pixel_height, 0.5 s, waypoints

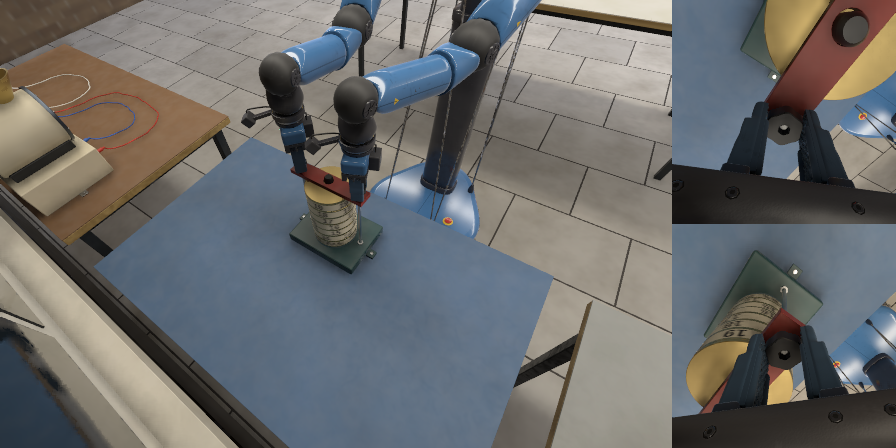R -130 544 586, 0 100 0, -21 0 98, 31. L 10 545 488, 1 100 0, 22 0 97, 30. Base. Camera 800, -6 81 59, 100 8 0

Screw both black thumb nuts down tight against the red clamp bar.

R299162251500618500469 L358190250500617500471 B500500500
